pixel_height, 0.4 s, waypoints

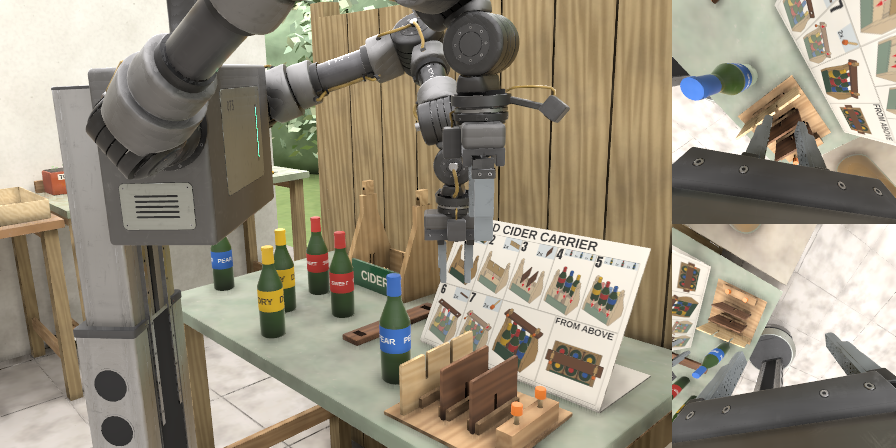R 171 183 754, 0 100 0, -15 0 -99, 110. L 203 370 1090, 0 100 0, 99 0 -13, 32. Camera 592, -1 23 97, 100 5 0

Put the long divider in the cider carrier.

R479217409 L438312165499554500500
